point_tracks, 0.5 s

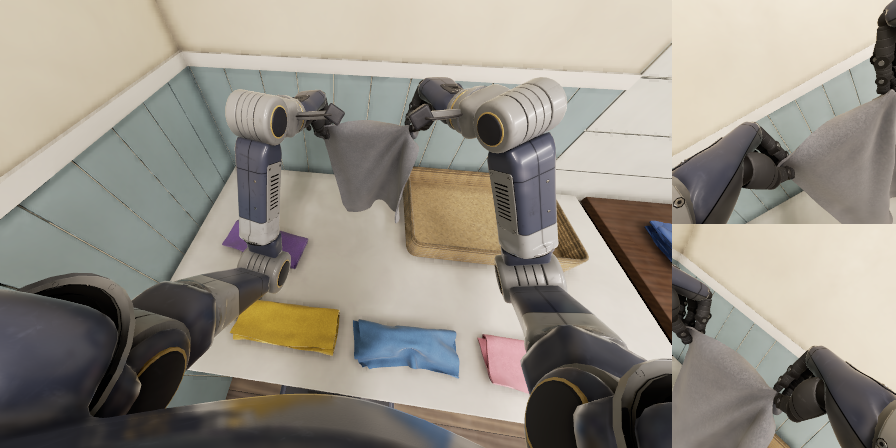R 165 -221 486, -13 10 99, -12 -99 8, 0, tips 14 36 124, 21 50 125, 4 46 124, -12 47 122, -28 49 109. L -22 -223 534, 28 20 94, -15 98 -16, 0, tips 15 -39 126, 20 -53 126, 4 -52 127, -12 -47 122, -28 -49 110. Base. Head 8 55. Camera 662, 0 -57 -82
0: (444.8, 81.1, 0.367)
1: (411.6, 125.5, 0.485)
2: (410.2, 116.8, 0.487)
3: (0.014, 0.036, 0.124)
4: (0.021, 0.050, 0.125)
5: (0.004, 0.046, 0.124)
6: (-0.012, 0.047, 0.122)
7: (-0.028, 0.049, 0.109)
10: (305.2, 91.9, 0.421)
11: (325.0, 133.3, 0.532)
12: (326.4, 125.7, 0.535)
13: (0.015, -0.039, 0.126)
14: (0.020, -0.053, 0.126)
15: (0.004, -0.052, 0.127)
16: (-0.012, -0.047, 0.122)
17: (-0.028, -0.049, 0.110)
base: (0.000, 0.000, 0.000)
head: (0.139, 0.958)

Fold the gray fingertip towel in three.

0: (435.2, 89.2, 0.386)
1: (409.5, 129.6, 0.505)
2: (409.8, 121.2, 0.506)
3: (0.016, 0.049, 0.120)
4: (0.020, 0.039, 0.121)
5: (0.005, 0.044, 0.124)
10: (308.1, 81.4, 0.407)
11: (322.8, 123.1, 0.523)
12: (324.5, 115.0, 0.525)
13: (0.016, -0.059, 0.119)
14: (0.020, -0.040, 0.121)
15: (0.005, -0.046, 0.123)
17: (-0.028, -0.049, 0.109)
head: (0.139, 0.957)
